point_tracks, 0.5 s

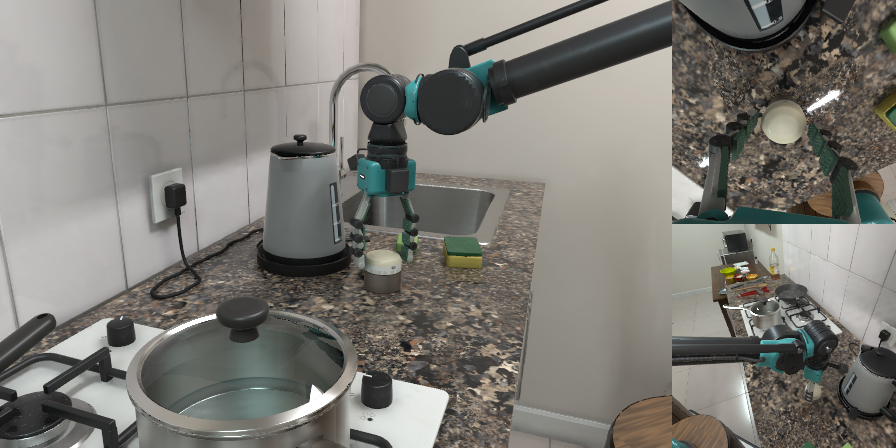R 80 51 926, -1 96 29, 93 -10 36, 75. Camera 378, 1 -96 -29
0: (385.0, 183.5, 0.892)
1: (356.6, 257.3, 0.909)
2: (407.7, 250.4, 0.943)

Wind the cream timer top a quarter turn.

0: (386.0, 171.8, 0.885)
1: (354.2, 246.7, 0.901)
2: (411.6, 239.5, 0.939)
